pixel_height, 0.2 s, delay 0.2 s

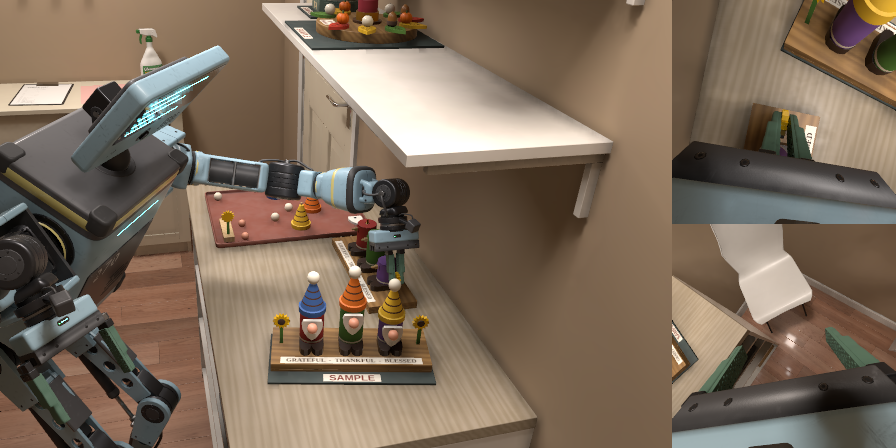R -312 653 689, 50 82 -28, -48 0 -88, 110. L 185 842 1291, 11 90 -41, -96 0 -26, 10. Base. Camera 920, 2 48 88, 100 -5 0

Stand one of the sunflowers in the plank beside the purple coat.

R094387267 L395279077501500500510 B500500500
